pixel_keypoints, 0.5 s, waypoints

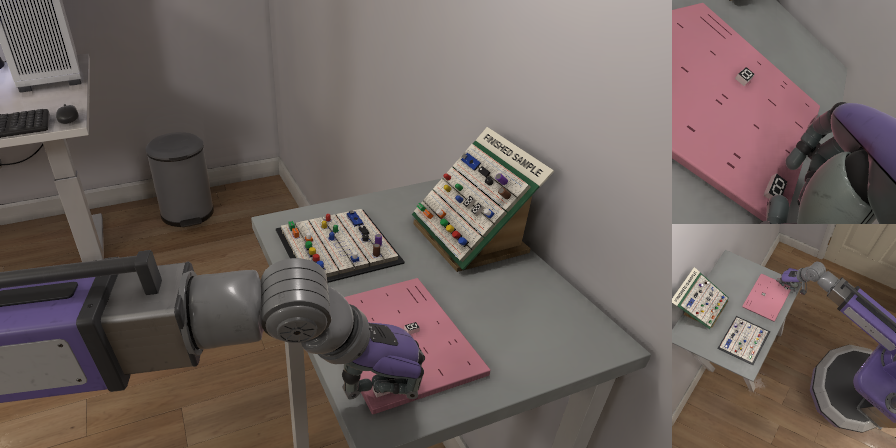R 60 212 686, 1 83 56, 93 -21 29, 11, tips 18 27 103, 18 69 105, 6 36 86, -8 32 78, -18 33 70. Camera 1379, -1 -83 -56

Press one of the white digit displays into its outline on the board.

R549648507535752507554743505t500500501i500500500m500500500r500500499l500500500
